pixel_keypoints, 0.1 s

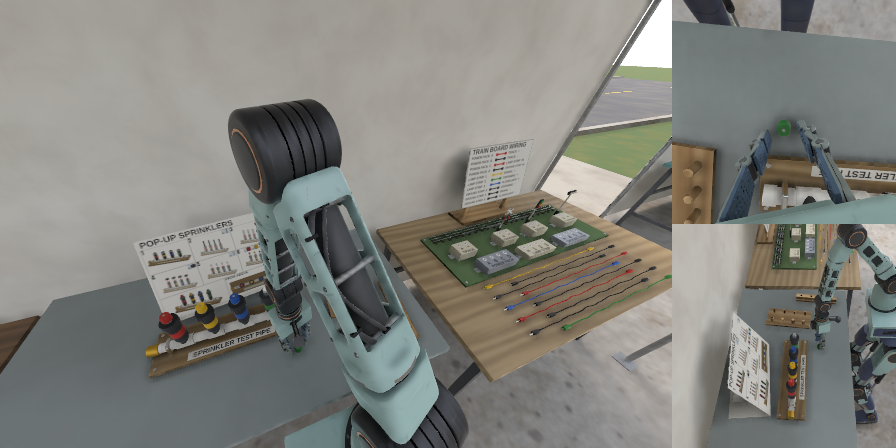R -119 357 682, 0 78 62, -77 40 -50, 47. Base. Camera 754, 0 -78 -62

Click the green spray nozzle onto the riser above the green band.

R457648517470667515452688516 B500500500
